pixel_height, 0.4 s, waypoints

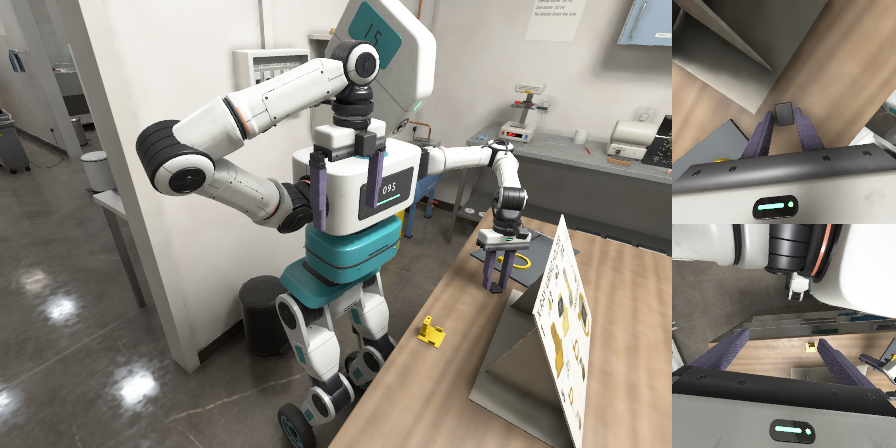R 30 301 567, 0 100 0, 74 0 68, 128. L 480 624 749, 2 99 -17, -99 1 -11, 39. Base. Camera 640, 1 50 86, 100 -3 0

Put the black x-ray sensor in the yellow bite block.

R346210339 L494282020500500500461
